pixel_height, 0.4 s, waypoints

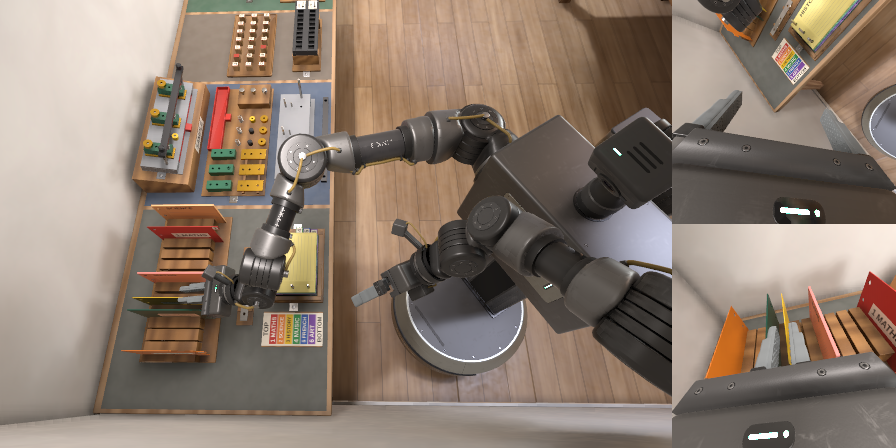R -386 910 201, -94 34 0, 1 1 100, 15. L 59 778 177, -60 78 -15, 68 61 41, 110. Base. Camera 1063, -3 92 38, 100 3 0

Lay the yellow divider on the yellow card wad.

R192298108501500501500 L377290285 B500500500
